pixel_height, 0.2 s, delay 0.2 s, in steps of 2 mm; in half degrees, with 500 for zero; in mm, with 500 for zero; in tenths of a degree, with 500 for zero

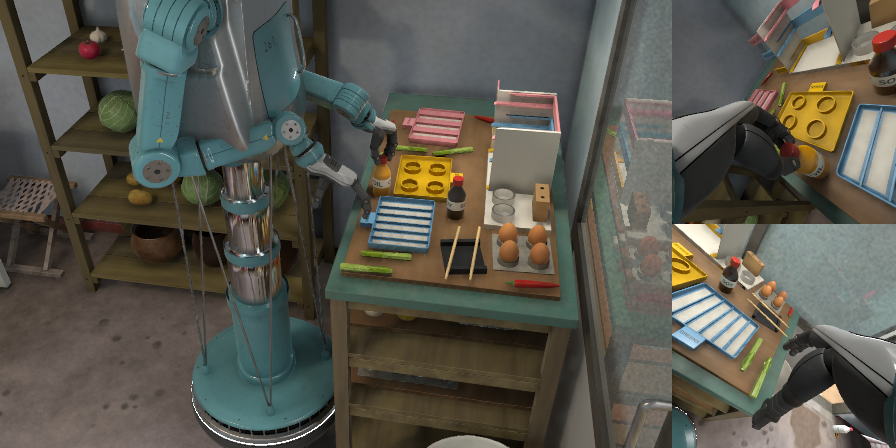R -13 886 1268, 0 100 0, 96 0 -28, 96, tips 15 -12 123, 24 105 124, 6 106 125. L 98 930 1555, 0 100 0, -67 0 -74, 19, tips 15 -28 124, 24 -61 126, 6 -63 125. Base. Camera 1836, -2 59 81, 100 3 0

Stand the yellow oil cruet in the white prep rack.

R340207475500499500500t500502501i500494501m500497500 L382156454500501500484t501486496i499508498m500506498 B500500500
